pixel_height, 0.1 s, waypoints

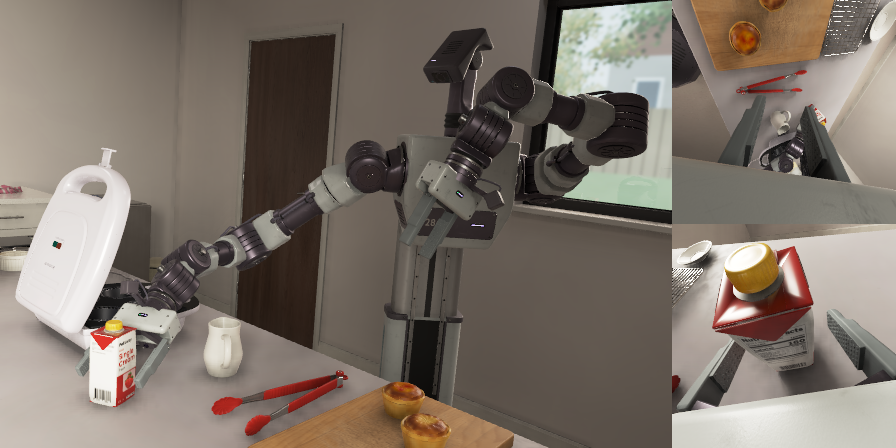R -349 418 923, -23 50 -84, -96 0 26, 104. L 142 167 922, -45 88 -16, -72 -46 -53, 44. Camera 466, 1 14 99, 100 -8 0

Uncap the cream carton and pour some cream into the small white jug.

R111371048500499500459 L413249299
